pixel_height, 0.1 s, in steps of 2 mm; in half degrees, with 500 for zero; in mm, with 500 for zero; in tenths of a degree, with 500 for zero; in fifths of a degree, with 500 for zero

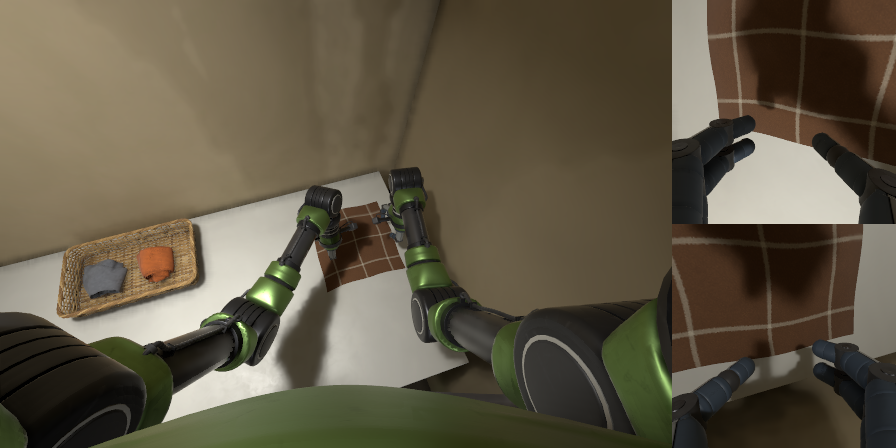R 176 868 456, -10 96 28, -26 -29 92, 52, tips 0 -35 145, 12 34 147, -12 34 147. L -28 867 398, -7 96 29, 26 30 -92, 51, tips 0 34 146, 12 -34 147, -12 -34 147. Base. Head -3 62. Camera 1740, 0 88 47, 100 0 0

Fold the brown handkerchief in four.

R386226424484501495501t500500500i500501500m500500500 L325241425484500497501t500500500i500500500m500500500 B500500500
